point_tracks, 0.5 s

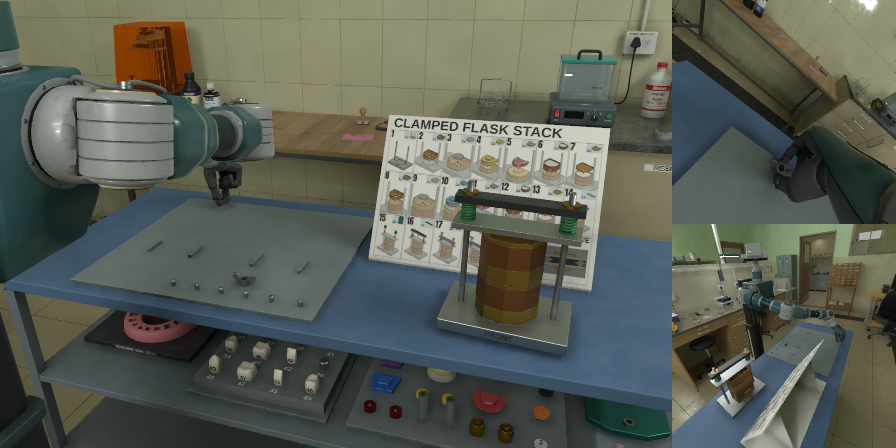R -288 -62 1417, 2 91 42, 30 -41 86, 4, tips 15 37 124, 15 66 125, 7 44 66, -10 41 59, -21 40 53. Base. Camera 1397, -2 -91 -41
0: (215.2, 152.2, 1.367)
1: (218.1, 199.8, 1.407)
2: (222.5, 196.4, 1.427)
3: (0.015, 0.037, 0.124)
4: (0.015, 0.066, 0.125)
5: (0.007, 0.044, 0.066)
6: (-0.010, 0.041, 0.059)
7: (-0.021, 0.040, 0.053)
base: (0.000, 0.000, 0.000)

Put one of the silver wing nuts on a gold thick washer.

0: (214.6, 145.6, 1.360)
1: (217.9, 193.4, 1.402)
2: (221.7, 190.6, 1.419)
3: (0.015, 0.041, 0.123)
4: (0.015, 0.062, 0.124)
5: (0.007, 0.045, 0.066)
6: (-0.011, 0.042, 0.059)
